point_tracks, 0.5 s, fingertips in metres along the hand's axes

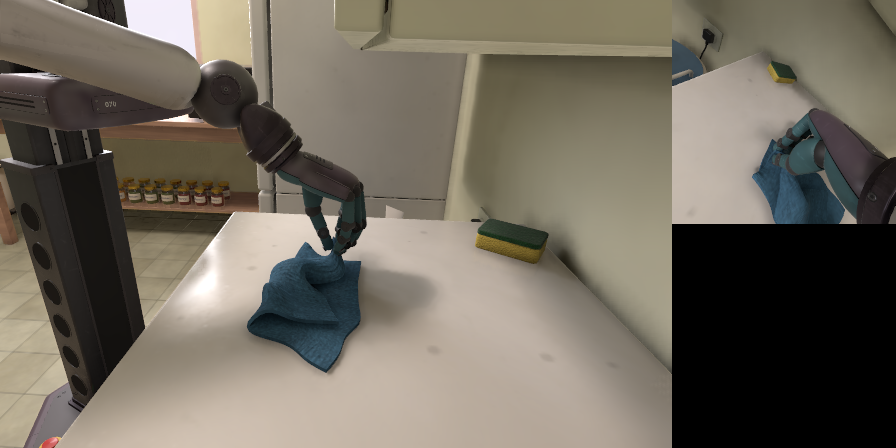R 2 22 564, 9 91 40, 100 -10 -1, 3, tips 16 34 126, 23 50 126, 4 53 127, -12 47 122, -28 49 109. Camera 1135, 3 -92 -39
0: (327.9, 154.3, 0.516)
1: (328.3, 239.2, 0.564)
2: (344.5, 237.6, 0.564)
3 thumb: (0.016, 0.034, 0.126)
4 index: (0.023, 0.050, 0.126)
5 middle: (0.004, 0.053, 0.127)
6 ring: (-0.012, 0.047, 0.122)
7 little: (-0.028, 0.049, 0.109)

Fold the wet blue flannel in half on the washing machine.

0: (325.5, 152.0, 0.518)
1: (330.1, 236.0, 0.567)
2: (344.2, 234.0, 0.567)
3 thumb: (0.016, 0.057, 0.118)
4 index: (0.020, 0.040, 0.121)
5 middle: (0.004, 0.046, 0.123)
7 little: (-0.027, 0.049, 0.109)
